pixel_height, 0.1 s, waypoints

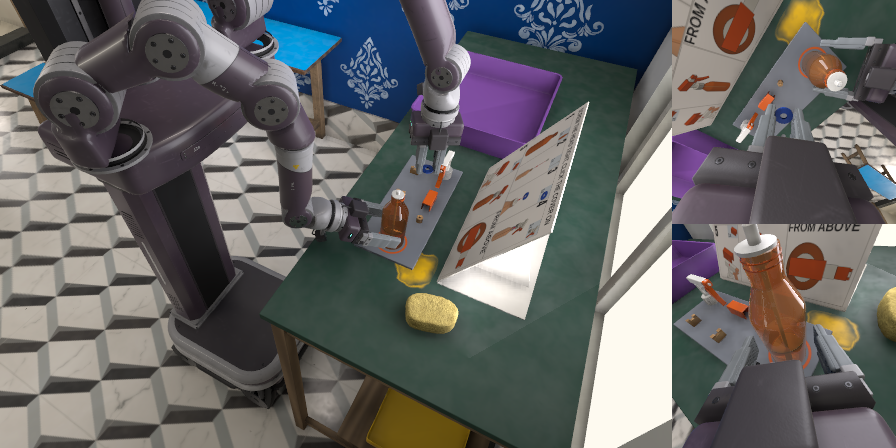R 117 755 636, 90 42 13, 15 0 -99, 80. L 192 618 690, 0 100 -1, -100 0 1, 25. Base. Camera 814, 0 76 65, 100 0 0

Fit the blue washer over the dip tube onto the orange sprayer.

R392226059500500500460 L423164213501480501496 B500499500
